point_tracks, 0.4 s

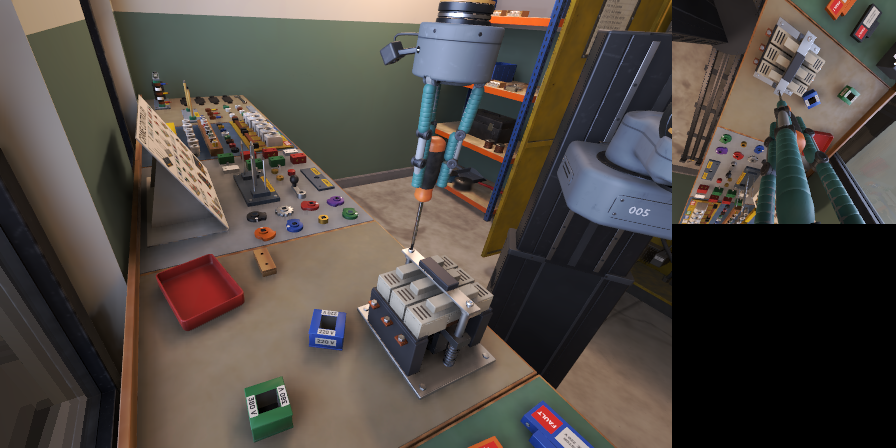R 141 -76 507, -7 85 52, 15 53 -84, 31. Base. Camera 1345, 4 -84 -54
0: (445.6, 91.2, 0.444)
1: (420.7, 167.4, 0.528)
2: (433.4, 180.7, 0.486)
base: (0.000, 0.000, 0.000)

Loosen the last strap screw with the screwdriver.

0: (442.8, 92.6, 0.445)
1: (415.2, 171.3, 0.519)
2: (437.7, 179.2, 0.495)
